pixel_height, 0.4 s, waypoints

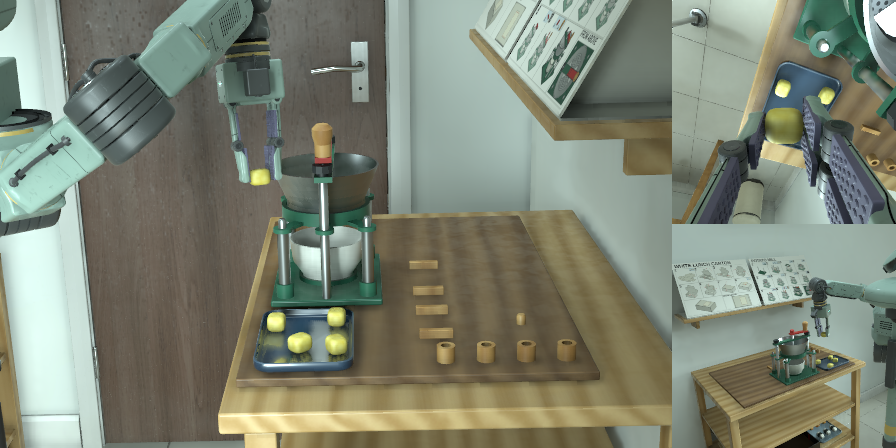R -119 355 1460, 6 98 -18, 95 0 33, 29. Base. Camera 589, -1 29 96, 100 3 0

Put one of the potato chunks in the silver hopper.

R266143258490431497499 B500500500
